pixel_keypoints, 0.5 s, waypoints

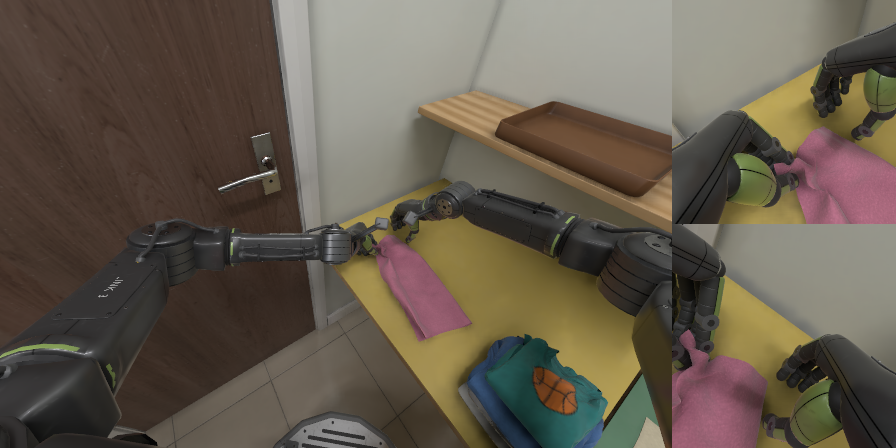R 194 25 739, 1 70 71, -47 -63 62, 38, tips 15 20 124, 21 74 125, 4 74 125, -12 74 122, -28 76 109. L 105 70 706, 56 54 63, 12 70 -70, 0, tips 15 -39 125, 23 -52 126, 3 -49 125, -13 -47 121, -27 -49 109. Base. Head 8 45. Camera 582, 0 -70 -71

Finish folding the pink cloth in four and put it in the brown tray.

R568469504569526502553506505t500499500i500501500m500501500r500501500l500500500 L514502500t502480492i497513495m501505498r500500500l500500500 B500500500 E500501
